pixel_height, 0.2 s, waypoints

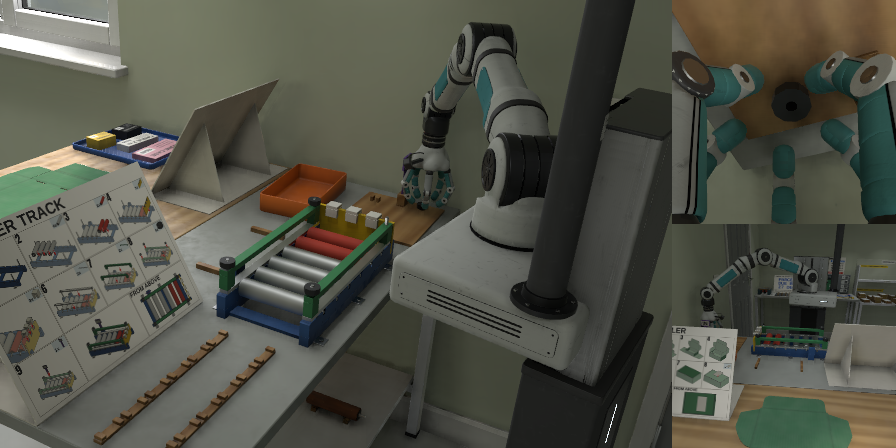R 288 715 1735, 0 100 0, 14 0 99, 56, tips 0 -35 147, 34 -11 147, 21 30 147, -22 29 146, -35 -12 146. Base. Camera 756, 3 42 91, 100 -7 0

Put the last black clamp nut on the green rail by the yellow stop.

R424201029500500500494t500502500i497501500m498498500r502498500l503502500 B500500500
